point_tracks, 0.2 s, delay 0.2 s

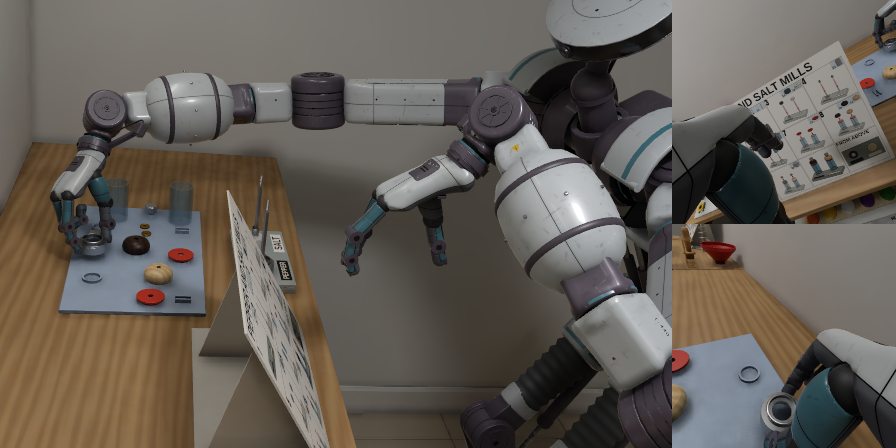R -469 29 1631, 18 96 20, -59 27 -76, 28, tips 22 23 153, 22 90 155, 9 54 87. L 89 49 1262, -13 90 42, 94 -2 33, 119, tips 22 14 152, 30 -130 154, 6 -130 154. Base. Camera 809, 13 -90 -42
0: (74.4, 176.9, 1.607)
1: (99.5, 234.5, 1.650)
2: (79.1, 241.7, 1.613)
3: (0.022, 0.023, 0.153)
4: (0.022, 0.090, 0.155)
5: (0.009, 0.054, 0.087)
10: (408.5, 181.4, 1.212)
11: (437.5, 254.7, 1.285)
12: (351.0, 257.4, 1.239)
13: (0.022, 0.014, 0.152)
14: (0.030, -0.130, 0.154)
15: (0.006, -0.130, 0.154)
base: (0.000, 0.000, 0.000)

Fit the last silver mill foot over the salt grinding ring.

0: (109.8, 140.9, 1.608)
1: (130.2, 200.8, 1.643)
2: (116.3, 204.9, 1.618)
3: (0.023, 0.038, 0.151)
4: (0.024, 0.076, 0.152)
5: (0.009, 0.054, 0.081)
10: (409.1, 181.2, 1.212)
11: (438.0, 254.6, 1.285)
12: (351.5, 257.2, 1.239)
